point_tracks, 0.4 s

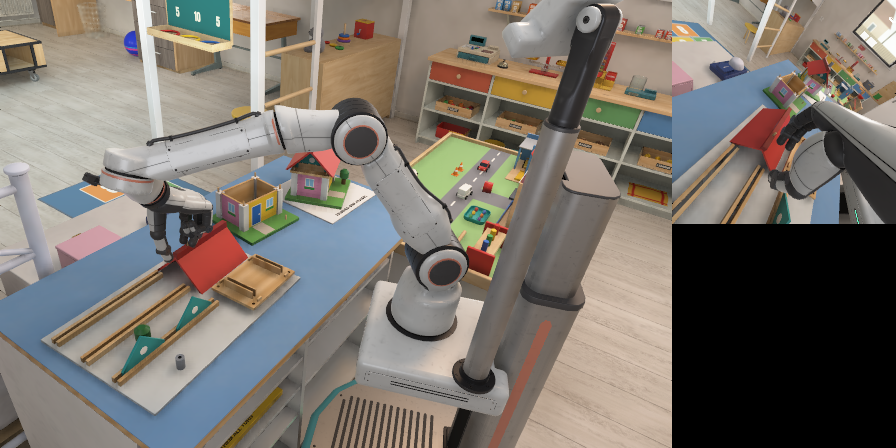R -361 51 1126, -9 83 54, 37 -48 80, 50, tips 21 31 176, 33 102 178, 9 103 178, -14 57 94, -31 56 84. Base. Camera 819, 9 -84 -53
0: (172.5, 200.0, 1.061)
1: (167.5, 253.2, 1.098)
2: (186.6, 237.5, 1.154)
3: (0.021, 0.031, 0.176)
4: (0.033, 0.102, 0.178)
5: (0.009, 0.103, 0.178)
6: (-0.014, 0.057, 0.094)
7: (-0.031, 0.056, 0.084)
base: (0.000, 0.000, 0.000)

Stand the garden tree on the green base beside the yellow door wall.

0: (148.5, 230.4, 0.985)
1: (145.1, 286.9, 1.021)
2: (165.0, 267.8, 1.078)
3: (0.022, 0.031, 0.176)
4: (0.034, 0.102, 0.178)
5: (0.009, 0.102, 0.178)
7: (-0.030, 0.056, 0.085)
